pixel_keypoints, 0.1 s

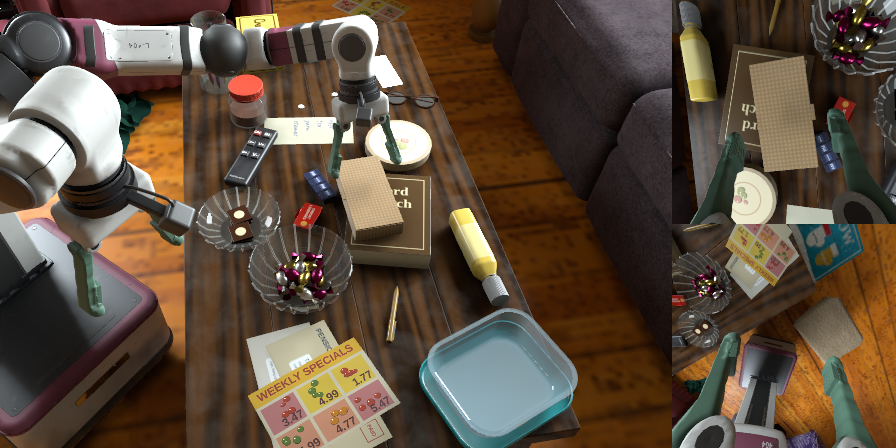R -221 46 671, 0 65 76, -58 62 -53, 100. L 51 -106 1083, 10 87 49, -95 23 -22, 100. Camera 1350, 0 -65 -76

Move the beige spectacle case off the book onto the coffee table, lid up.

R265449500 L522309503493417502558401499
